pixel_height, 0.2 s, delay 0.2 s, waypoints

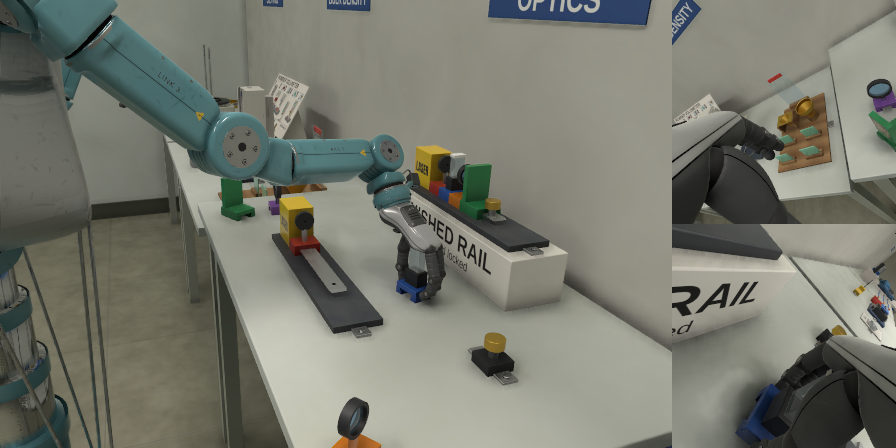R 144 444 872, 0 100 0, 55 0 -83, 50, tips 15 10 125, 21 75 126, 4 75 126. L -414 206 1285, 0 100 0, -65 0 -76, 96, tips 15 12 123, 21 -106 124, 4 -106 125. Base. Camera 466, 0 36 93, 100 -1 0

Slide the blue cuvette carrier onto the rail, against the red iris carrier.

R417282023500499500484t500506500i500496499m500497499 B500499500
